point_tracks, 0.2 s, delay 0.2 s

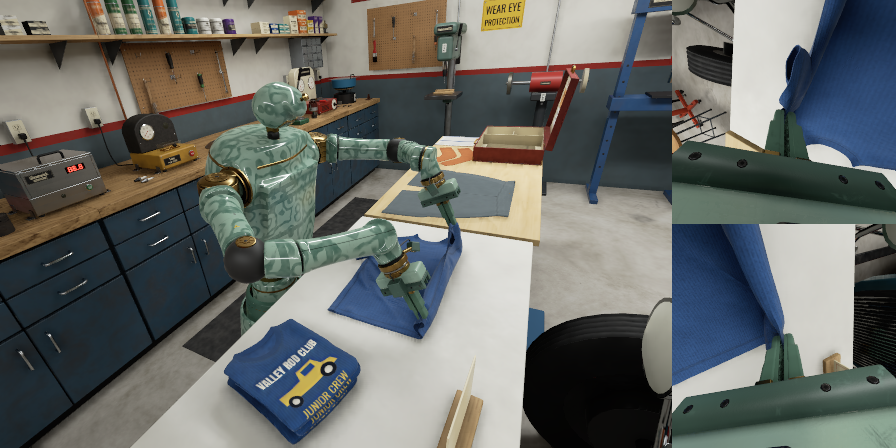R 201 209 799, 49 85 18, 73 -29 -62, 3. L 351 -9 1035, 45 87 20, -75 25 61, 3. Base. Camera 631, -8 -89 -45
0: (396.7, 269.5, 0.778)
1: (415.9, 312.2, 0.807)
2: (424.4, 311.0, 0.792)
10: (434.6, 185.0, 1.011)
11: (446.6, 220.9, 1.042)
12: (453.8, 219.0, 1.028)
base: (0.000, 0.000, 0.000)

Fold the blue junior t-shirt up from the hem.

0: (391.9, 270.9, 0.787)
1: (412.0, 313.0, 0.814)
2: (419.4, 311.9, 0.801)
10: (425.7, 189.8, 1.031)
11: (438.1, 224.9, 1.061)
12: (444.2, 223.3, 1.049)
